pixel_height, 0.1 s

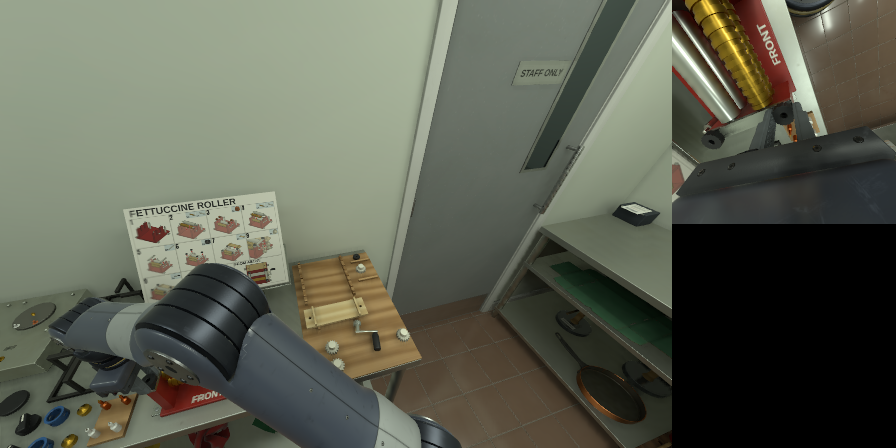R -420 604 230, 0 100 0, 14 0 -99, 27. Base. Camera 748, 0 59 81, 100 0 0

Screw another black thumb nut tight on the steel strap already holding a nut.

R147379145501522500489 B500500500
